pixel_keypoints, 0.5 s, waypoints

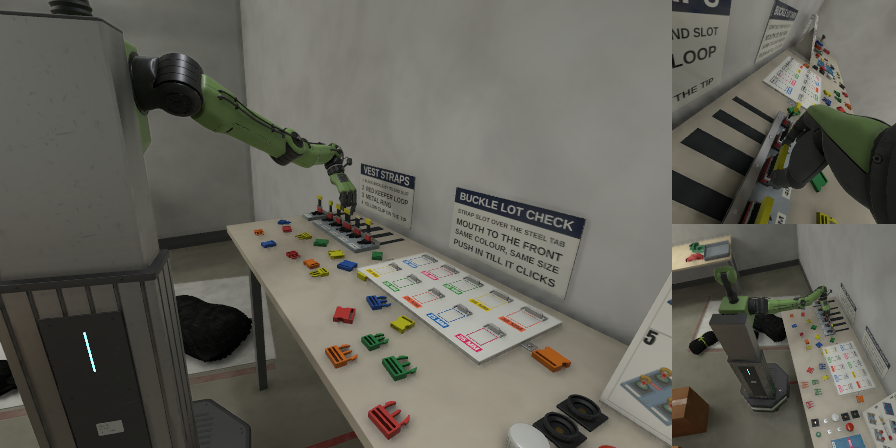R 46 -53 1232, 3 93 35, 46 30 -84, 24, tips 14 19 124, 14 72 125, 7 45 62, -10 43 56. Base. Camera 439, 1 -95 -32

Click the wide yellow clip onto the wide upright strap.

R511430499509475494513478504t502522495i503479494m500500500r500500500 B500500500
